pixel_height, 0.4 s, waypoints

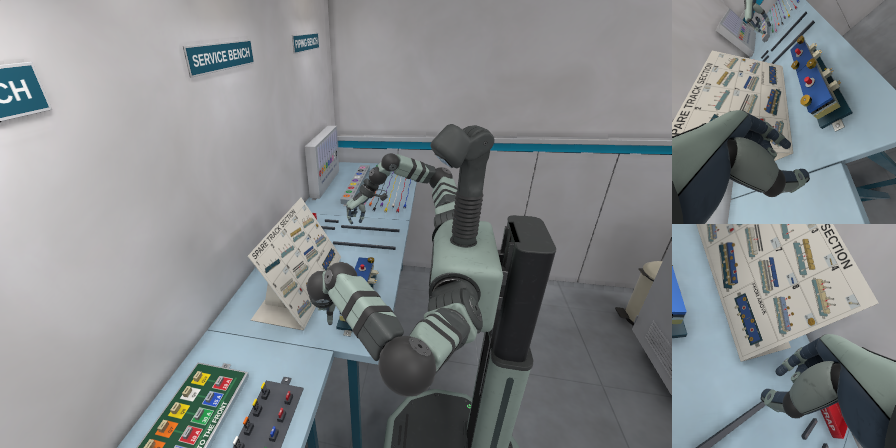R 40 690 1282, 0 100 0, -98 0 -20, 12, tips 13 22 104, 13 56 105, 6 36 62, -8 34 56. L -58 677 734, 1 100 1, 13 0 -99, 19, tips 12 -17 104, 13 -61 106, 6 -37 62, -8 -33 55. Base. Camera 842, -3 48 88, 100 6 0

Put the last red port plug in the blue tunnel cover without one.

R355220151500500500499t500500500i500500500m500500500r500500500 L327315167499501501499t500499500i500501500m500500500r500500500 B500500500
